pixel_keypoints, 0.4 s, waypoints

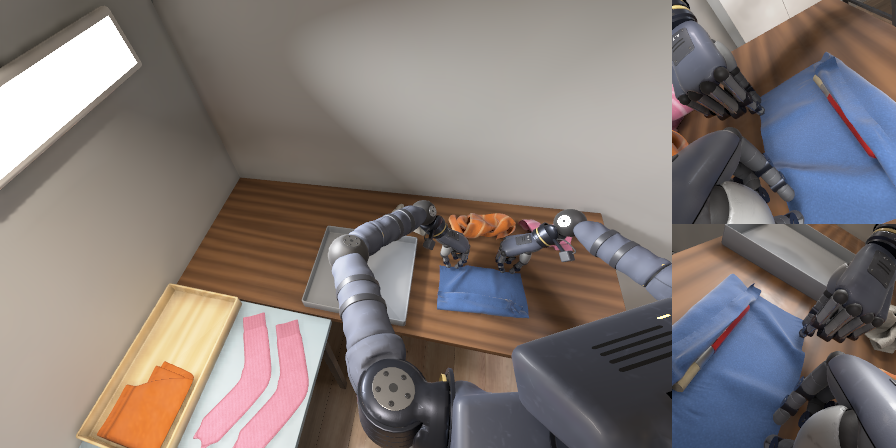R 525 140 1012, 8 74 66, -96 -12 25, 2, tips 15 34 124, 16 59 126, 6 44 74, -10 40 66, -21 39 60. L 371 129 1048, 11 75 66, -97 -6 23, 2, tips 15 -34 124, 16 -59 126, 7 -44 75, -10 -40 66, -21 -39 60. Base. Camera 972, -14 -61 -78

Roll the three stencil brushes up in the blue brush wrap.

R681526498675567498664566500t500495500i499505500m500500499r500500500l500500500 L620520498610559501620560499t500504500i500496500m500500500r500500500l501500500 B500500500
